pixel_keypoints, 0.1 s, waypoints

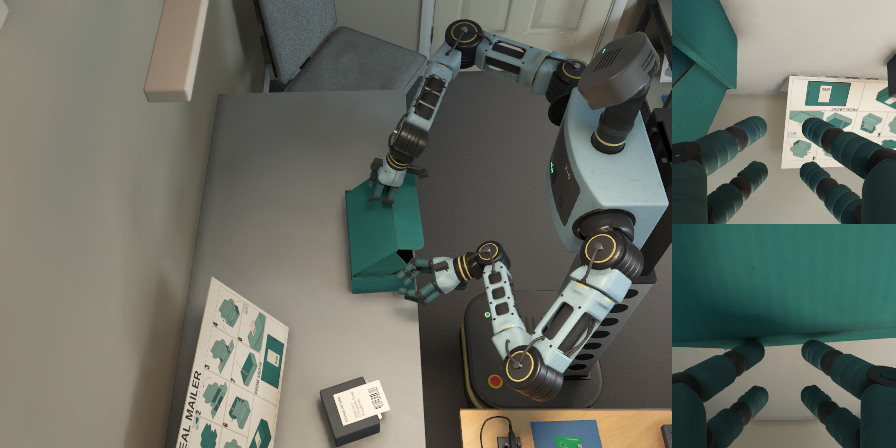R 108 -83 1736, -30 51 81, -4 84 -55, 24, tips 18 -21 131, 19 20 131, -19 20 131, -19 -20 131. L 169 151 1633, -88 31 36, 7 83 -56, 23, tips 18 20 131, 19 -19 131, -19 -20 131, -19 20 131. Base. Camera 2409, -5 -55 -83

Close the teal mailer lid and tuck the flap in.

R557411500540441500540461500t500501500i500500500m500500499r500499500 L603526452572572480571552477i500500500m500500500r500500499 B500500500
